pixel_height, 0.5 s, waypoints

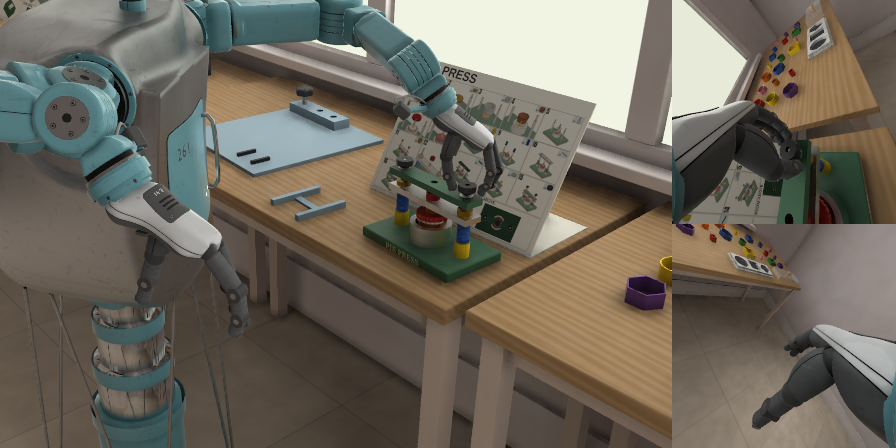R -146 452 718, 0 100 0, 92 0 -40, 96, tips 15 -12 123, 21 106 124, 4 106 125. L 232 552 1274, 1 100 -1, -96 2 29, 35, tips 16 -22 124, 24 -72 125, 7 -72 126. Base. Camera 710, 1 44 90, 100 -1 0

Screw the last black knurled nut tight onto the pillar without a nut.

L468184159500376498501t500500500i500500500m500500499 B500500500
